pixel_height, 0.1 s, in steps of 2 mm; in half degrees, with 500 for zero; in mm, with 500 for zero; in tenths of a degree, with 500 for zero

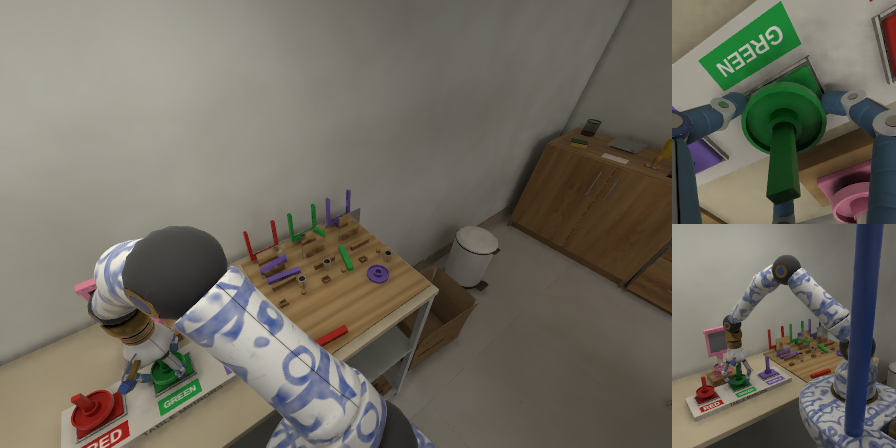R -397 692 304, -1 100 0, -91 -1 42, 70, tips 0 -43 146, 38 21 146, -37 21 146. Base. Camera 1618, 0 65 76, 100 0 0

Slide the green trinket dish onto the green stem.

R166365463500500500504t500498500i502501500m498501500 B500500500
